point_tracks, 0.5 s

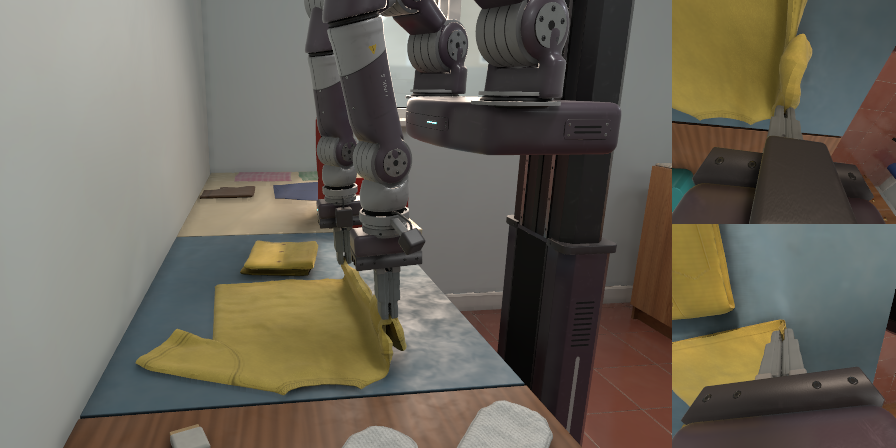R 17 68 1100, 6 95 30, 99 -10 12, 5. L 77 125 786, 6 96 29, 99 -10 11, 3. Base. Camera 403, 1 -97 -25
0: (339.7, 200.1, 1.065)
1: (336.9, 256.4, 1.099)
2: (349.0, 255.1, 1.102)
10: (383.8, 230.3, 0.751)
11: (394.3, 306.0, 0.787)
12: (379.1, 307.9, 0.785)
base: (0.000, 0.000, 0.000)

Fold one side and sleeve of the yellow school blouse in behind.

0: (321.4, 202.3, 1.055)
1: (323.0, 258.2, 1.094)
2: (335.8, 255.9, 1.097)
10: (345.1, 232.7, 0.742)
11: (364.0, 307.1, 0.780)
12: (348.7, 310.1, 0.778)
